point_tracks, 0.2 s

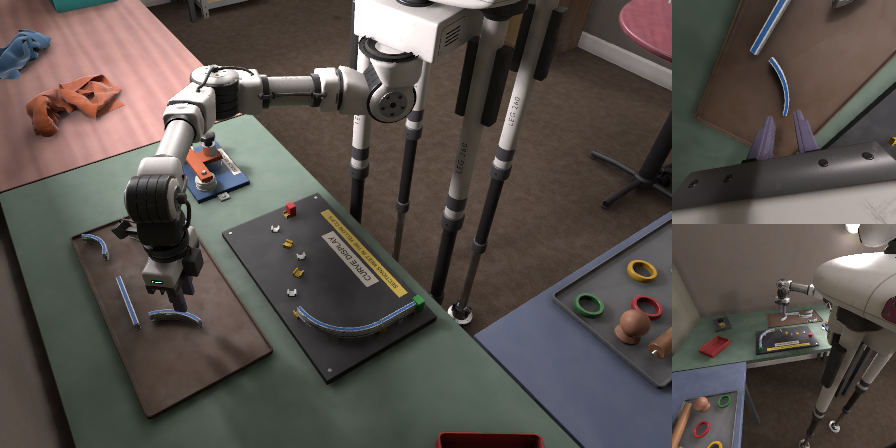R -261 125 906, -1 72 69, 14 -69 71, 26. Base. Camera 809, 1 -72 -70
0: (168.0, 247.9, 0.822)
1: (178.0, 306.8, 0.889)
2: (187.4, 285.6, 0.922)
base: (0.000, 0.000, 0.000)

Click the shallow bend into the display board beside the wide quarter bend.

0: (164.4, 249.6, 0.826)
1: (174.2, 308.2, 0.893)
2: (183.7, 287.0, 0.926)
